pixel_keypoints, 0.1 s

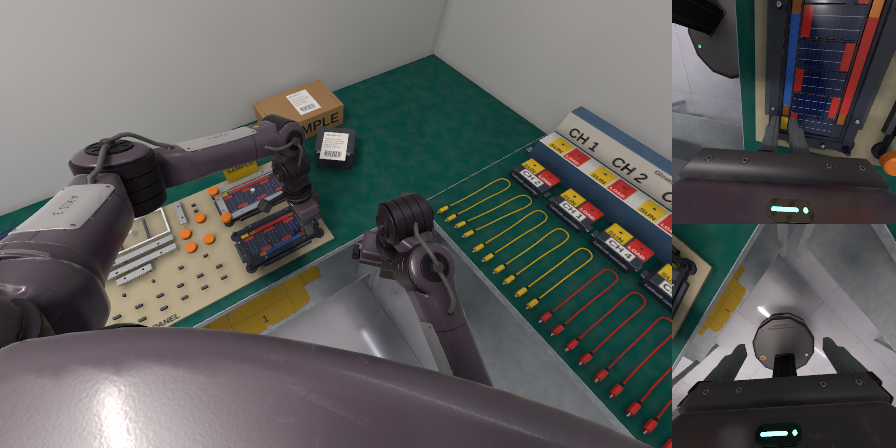R 102 102 616, 0 52 85, 98 18 -11, 110. L -77 10 801, 10 65 75, -51 -61 60, 13. Camera 720, 0 -52 -85

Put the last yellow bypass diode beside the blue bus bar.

R557532500 L461452490
